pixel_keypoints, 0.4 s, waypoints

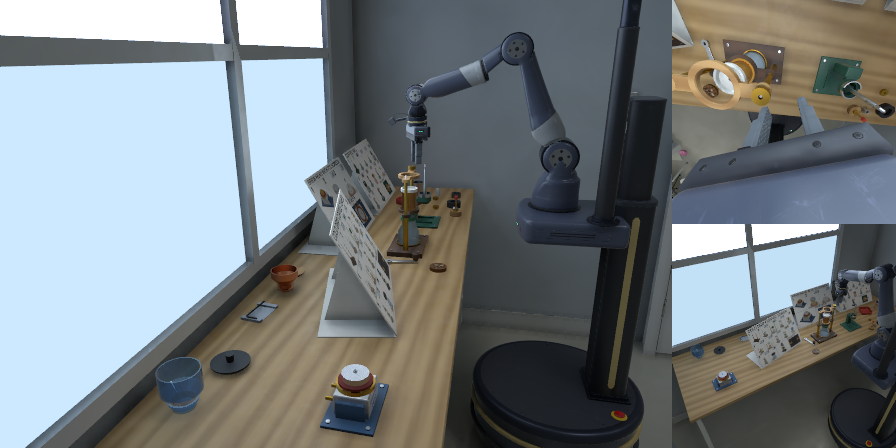R 284 -228 1766, 4 95 31, -12 -30 95, 40. Base. Camera 1420, -4 -95 -31

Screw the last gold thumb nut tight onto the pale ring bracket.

R589350545595402544583397543 B500500500
